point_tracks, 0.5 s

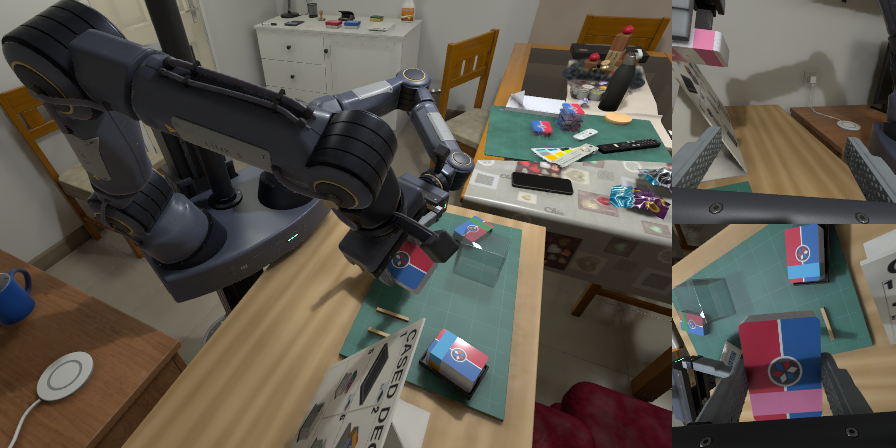R 91 50 496, 34 48 81, -60 77 -21, 57. L 101 -13 673, -74 48 -48, -67 -47 57, 104. Base. Camera 647, -5 -74 -67
0: (378.3, 216.1, 0.399)
1: (413.5, 236.7, 0.504)
2: (383.2, 279.8, 0.488)
10: (425.2, 189.8, 0.730)
11: (364.0, 202.6, 0.709)
12: (412.8, 232.0, 0.637)
base: (0.000, 0.000, 0.000)

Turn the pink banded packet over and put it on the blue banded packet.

0: (466.0, 268.4, 0.466)
1: (462.2, 302.4, 0.565)
2: (442.1, 330.4, 0.533)
10: (425.1, 189.9, 0.730)
11: (363.9, 202.7, 0.709)
12: (412.8, 232.1, 0.637)
